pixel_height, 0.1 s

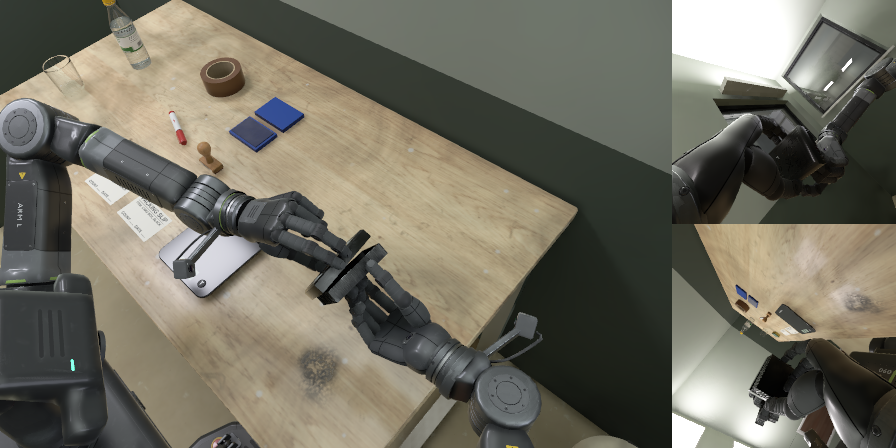R -21 531 298, -60 -54 59, -39 84 38, 37, tips 18 13 126, 22 88 125, 5 43 114, -11 45 114, -20 38 94. L -64 516 311, 83 44 -35, -34 89 32, 63, tips 16 -7 125, 24 -85 125, 6 -85 125, -10 -43 56, -22 -42 51. Camera 799, -9 81 58, 99 11 0

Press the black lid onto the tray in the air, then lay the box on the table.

R363274268500500500485t500505499i500496500m500500500r500500501l500501500 L334259286500499500485t500483499i500509500m500508499r500500500l501501501
